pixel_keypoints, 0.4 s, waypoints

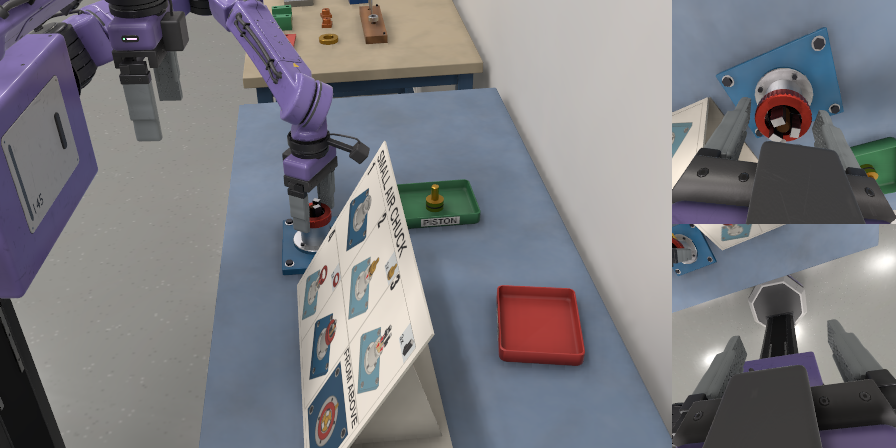R -210 -136 940, 5 82 57, -6 57 -82, 94. L -38 -20 1365, 4 82 57, 49 -51 70, 72. Base. Camera 835, -5 -82 -57

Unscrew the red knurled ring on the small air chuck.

R305182500 L473391501485470490469492511 B500500500
